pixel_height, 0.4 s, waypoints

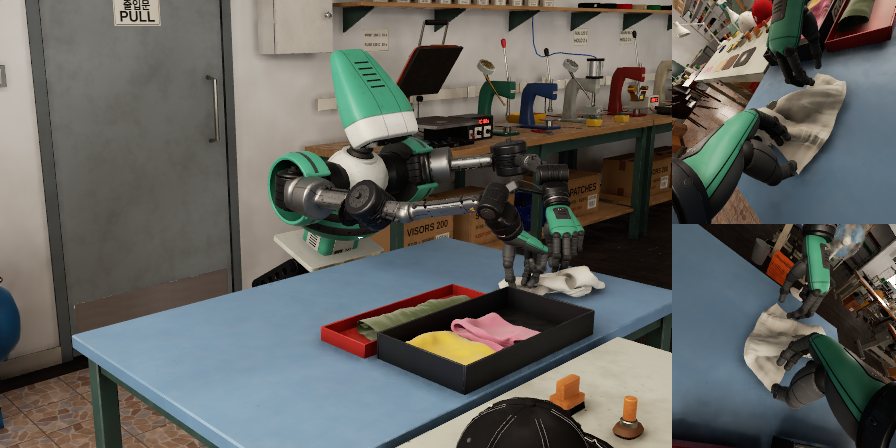R 393 520 1601, 0 100 0, 84 0 54, 28, tips 15 25 124, 24 68 125, 6 68 125, -10 40 66, -21 39 60. L 503 519 1727, -1 100 -1, -5 1 100, 31, tips 15 -24 124, 23 -70 125, 6 -70 125, -10 -41 66, -21 -39 60. Base. Camera 555, 0 23 97, 100 1 0

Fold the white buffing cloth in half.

R519286023500500500503t500500500i500502500m500502500r500500501l500500500 L555269024500500500505t500503500i500498500m500498500r500500500l501500499 B500500500
